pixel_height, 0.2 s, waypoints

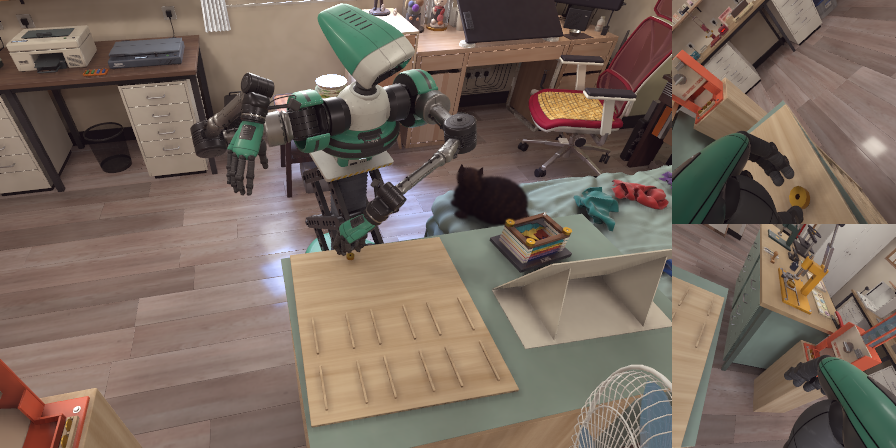R -204 616 882, 0 100 0, -27 0 -96, 96, tips 15 -12 123, 21 106 124, 4 106 125, -13 107 122, -28 104 102. L 44 877 885, 0 100 0, 99 0 16, 29, tips 15 -25 124, 23 -69 125, 6 -69 125, -10 -40 66, -21 -39 59. Base. Camera 925, 0 66 75, 100 0 0

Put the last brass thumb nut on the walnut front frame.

R255176309t500500500 L350250038500503500501t500500500r500500499l501500500 B500500500
